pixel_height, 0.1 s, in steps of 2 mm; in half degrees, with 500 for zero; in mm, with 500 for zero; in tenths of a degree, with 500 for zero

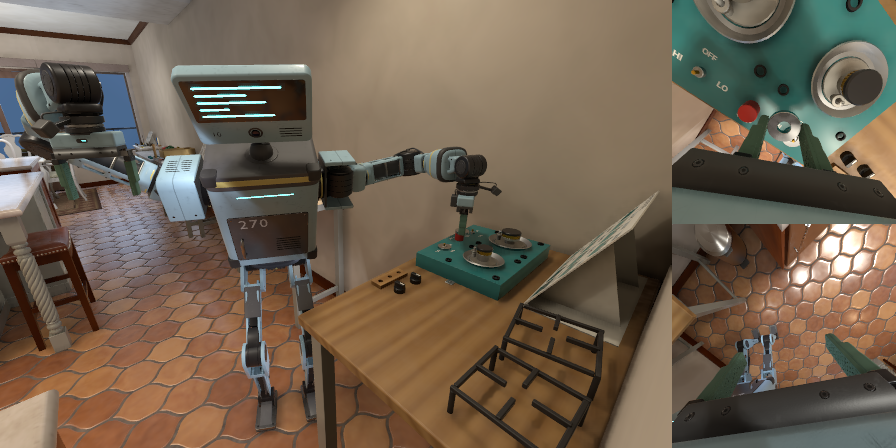R -497 147 622, 0 100 0, -98 0 -20, 110. L 413 377 930, 0 100 0, -42 0 -91, 43. Base. Camera 1343, -1 35 94, 100 2 0

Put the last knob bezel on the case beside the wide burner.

R104190598 L466223483500496499490 B500500500
